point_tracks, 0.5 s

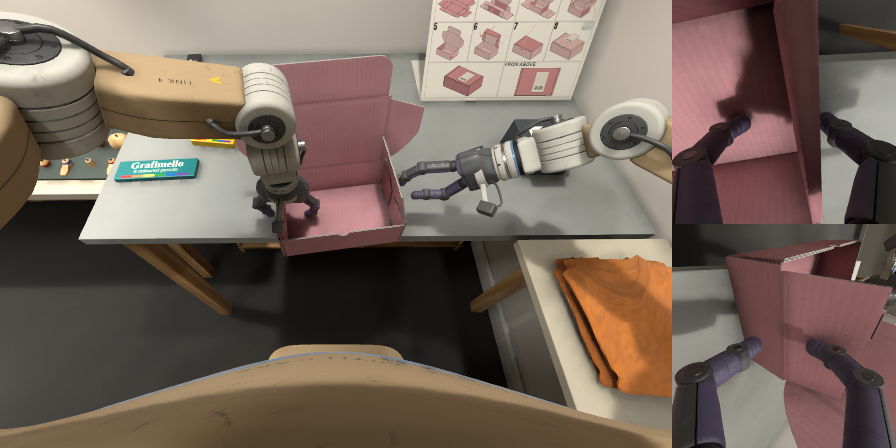R 145 -69 577, -79 20 58, -60 -36 -71, 41, tips 0 -29 146, 0 28 147. L -100 -25 640, -6 34 94, -100 -1 -5, 62, tips 0 39 146, 0 -39 146. Base. Head 0 60. Camera 563, 0 -50 -87
0: (477.4, 168.2, 0.508)
1: (417.1, 193.8, 0.598)
2: (403.6, 179.7, 0.555)
3: (0.000, -0.029, 0.146)
4: (0.000, 0.028, 0.147)
10: (281.8, 185.9, 0.527)
11: (268.5, 211.2, 0.638)
12: (307.4, 211.7, 0.642)
13: (0.000, 0.039, 0.146)
14: (0.000, -0.039, 0.146)
base: (0.000, 0.000, 0.000)
head: (0.000, 1.046)

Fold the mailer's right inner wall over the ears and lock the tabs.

0: (448.9, 151.0, 0.502)
1: (403.6, 185.3, 0.606)
2: (381.8, 175.1, 0.568)
4: (0.000, 0.033, 0.147)
10: (284.1, 189.4, 0.536)
11: (268.0, 213.6, 0.645)
12: (307.9, 215.1, 0.652)
14: (0.000, -0.042, 0.149)
head: (0.000, 1.044)
